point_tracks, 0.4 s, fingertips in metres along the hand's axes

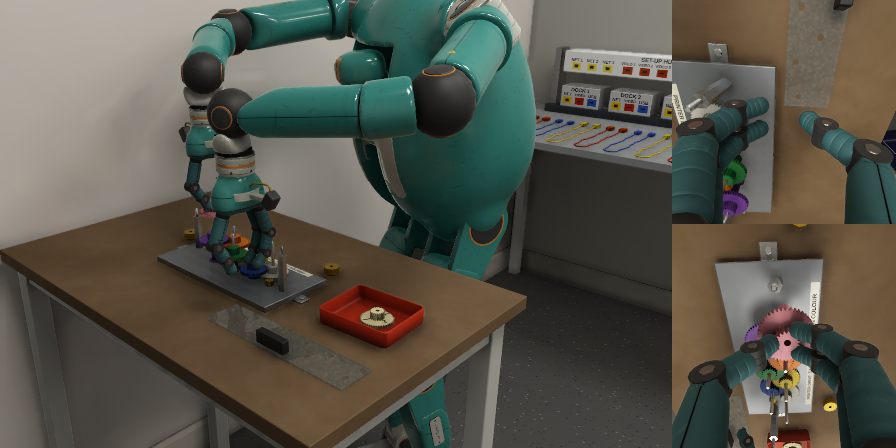R -227 -42 1229, 1 93 36, 67 -27 69, 9, tips 0 -13 145, 12 13 147, -12 13 146. L -147 59 1043, 1 94 35, -67 27 -69, 27, tips 0 22 145, 12 -21 147, -12 -22 146. Base. Camera 506, 0 -94 -35
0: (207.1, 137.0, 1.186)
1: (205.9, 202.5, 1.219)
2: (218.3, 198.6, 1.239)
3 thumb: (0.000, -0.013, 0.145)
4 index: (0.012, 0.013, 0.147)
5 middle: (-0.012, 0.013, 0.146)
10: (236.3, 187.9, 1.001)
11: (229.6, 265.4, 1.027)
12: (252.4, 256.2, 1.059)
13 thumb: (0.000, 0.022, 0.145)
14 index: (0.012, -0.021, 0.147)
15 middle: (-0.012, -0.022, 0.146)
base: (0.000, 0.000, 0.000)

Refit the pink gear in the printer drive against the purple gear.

0: (207.2, 139.5, 1.188)
1: (207.8, 204.2, 1.224)
2: (216.4, 201.5, 1.238)
3 thumb: (0.000, -0.005, 0.142)
4 index: (0.012, 0.005, 0.144)
5 middle: (-0.012, 0.008, 0.144)
10: (256.8, 220.8, 0.927)
11: (248.9, 303.5, 0.953)
12: (273.0, 292.4, 0.985)
